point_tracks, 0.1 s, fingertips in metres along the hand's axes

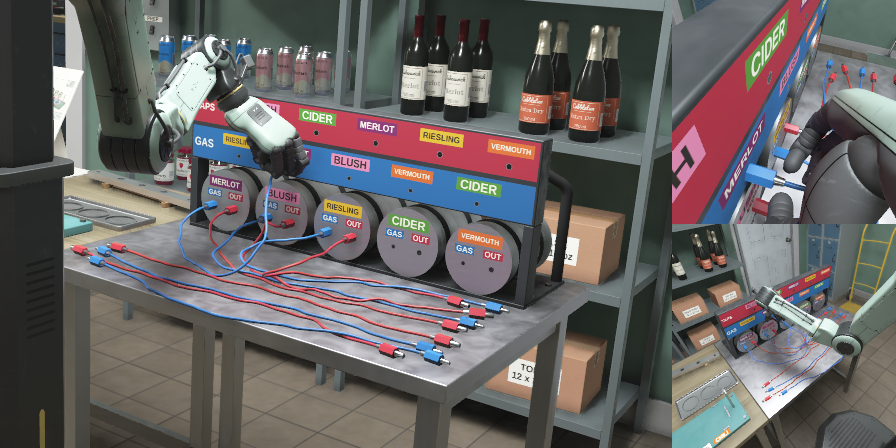R -108 -101 1895, 9 74 66, 82 33 -48, 11, tips 22 35 129, 23 78 131, 8 52 90, -14 48 80. Base. Camera 558, 7 -96 -25
0: (271.3, 120.6, 1.816)
1: (273.0, 168.5, 1.902)
2: (285.9, 173.4, 1.887)
3 thumb: (0.022, 0.035, 0.129)
4 index: (0.023, 0.078, 0.131)
5 middle: (0.008, 0.052, 0.090)
6 ring: (-0.014, 0.048, 0.080)
base: (0.000, 0.000, 0.000)

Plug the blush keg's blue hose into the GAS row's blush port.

0: (271.2, 120.5, 1.815)
1: (272.9, 168.4, 1.902)
2: (285.8, 173.4, 1.887)
